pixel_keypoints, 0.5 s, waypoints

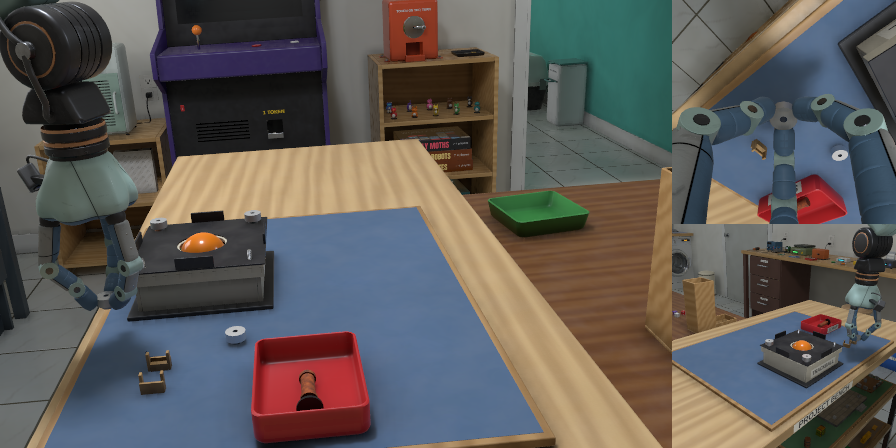R -239 71 735, 6 94 34, 89 -21 40, 16, tips 0 -16 146, 14 8 146, -14 8 146. Base. Camera 388, -6 -94 -35

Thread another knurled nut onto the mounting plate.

R255367514273539509279528516t500509496i490494495m511494494 B500500500
